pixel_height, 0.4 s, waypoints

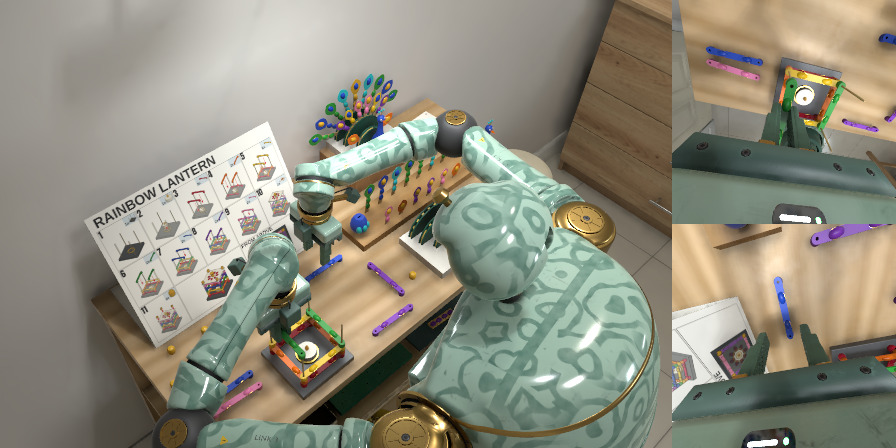R -40 1088 861, 0 100 0, 67 0 -75, 44. L -98 1025 627, 0 100 0, 74 0 67, 11. Base. Camera 1166, 0 76 65, 100 0 0

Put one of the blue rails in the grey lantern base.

R319266026499501500477 L282344092500500500489 B500500500
